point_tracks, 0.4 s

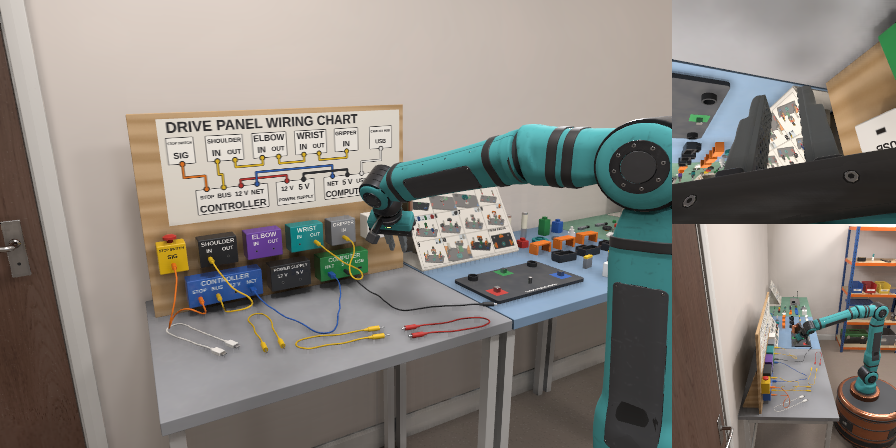R 167 59 1209, 27 65 71, -91 -7 41, 22. Camera 517, -4 -97 -24
0: (388.6, 215.4, 1.123)
1: (404.7, 245.6, 1.200)
2: (389.5, 244.1, 1.218)

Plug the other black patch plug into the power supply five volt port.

0: (392.0, 216.2, 1.124)
1: (410.4, 246.2, 1.196)
2: (395.7, 244.3, 1.217)
